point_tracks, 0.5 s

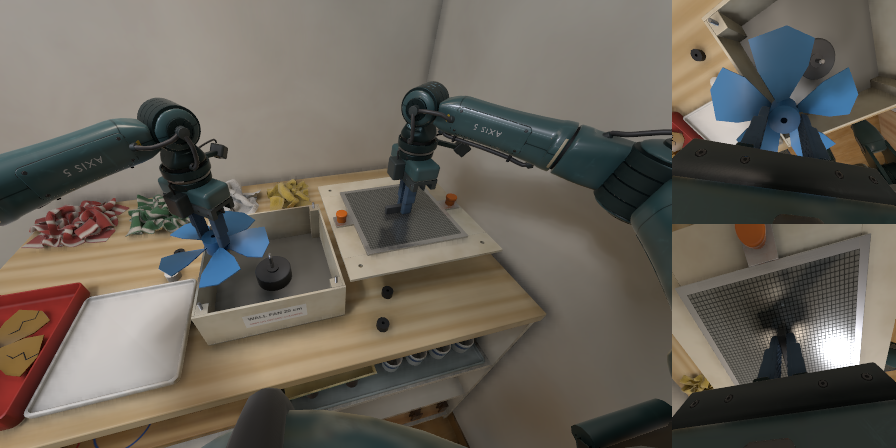R 148 -40 578, 0 76 65, 24 63 -74, 9. L -232 22 504, -1 76 65, 89 30 -34, 41. Base. Camera 532, 0 -76 -65
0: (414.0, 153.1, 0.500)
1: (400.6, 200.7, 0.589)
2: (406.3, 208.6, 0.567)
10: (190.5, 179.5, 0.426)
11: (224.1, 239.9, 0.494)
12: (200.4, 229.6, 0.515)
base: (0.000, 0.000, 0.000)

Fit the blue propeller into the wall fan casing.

0: (414.4, 152.4, 0.498)
1: (401.6, 201.4, 0.584)
2: (405.6, 206.8, 0.569)
10: (247.7, 167.5, 0.460)
11: (269.8, 225.1, 0.528)
12: (251.0, 216.4, 0.549)
